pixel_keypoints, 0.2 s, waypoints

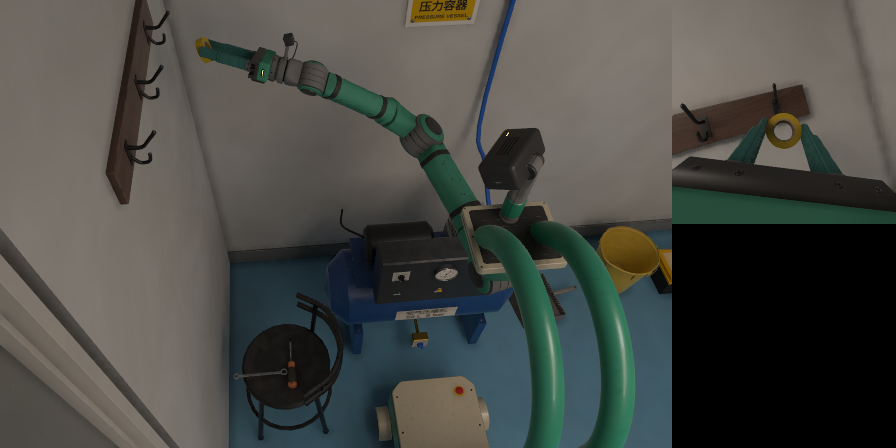R -324 -444 1432, -96 -25 -10, 4 -52 85, 61. Camera 2543, 2 -58 -82

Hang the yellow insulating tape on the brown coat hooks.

R413251495363237498370226492
